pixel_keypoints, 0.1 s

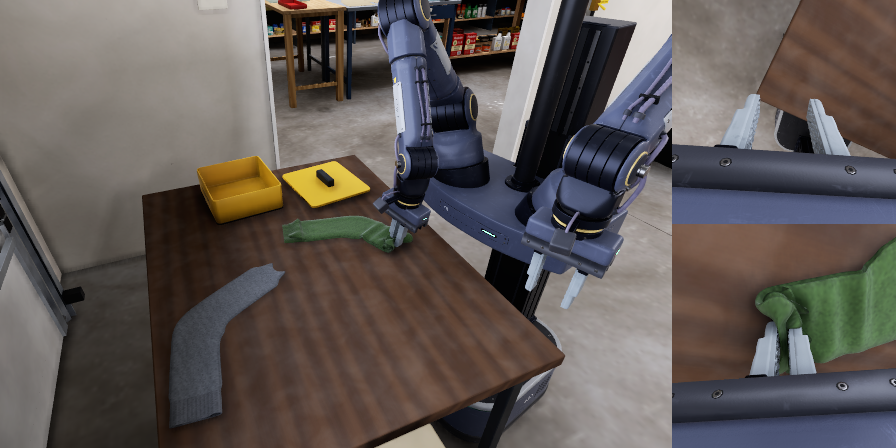R 147 38 1014, -11 74 66, -68 -54 50, 8. L 328 102 633, 0 82 57, -71 -40 58, 44. Base. Camera 631, -1 -82 -57

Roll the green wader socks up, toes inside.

R568464501564526498553515502 L737502500691582500733613500 B500500500
